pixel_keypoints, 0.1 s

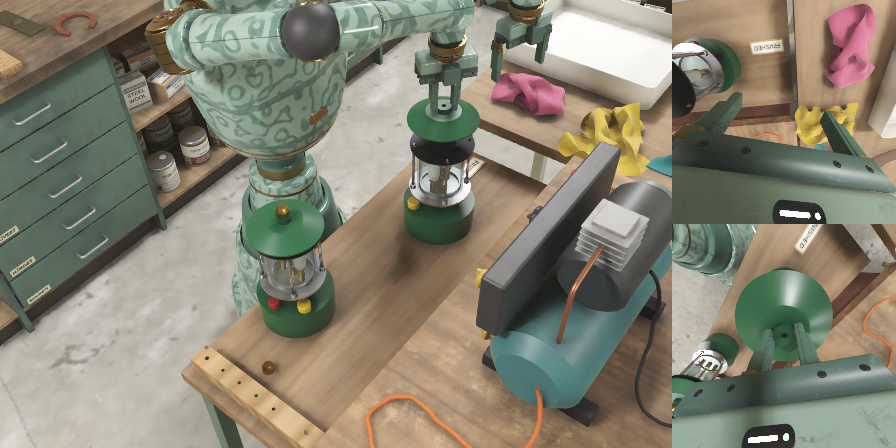R 214 -236 1429, 7 69 72, 98 -17 7, 29. L 390 -338 1545, 7 70 72, 86 -41 31, 110. Base. Camera 1209, -6 -69 -72

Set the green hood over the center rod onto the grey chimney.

R609247502601325503611322501 L686189500 B500500500
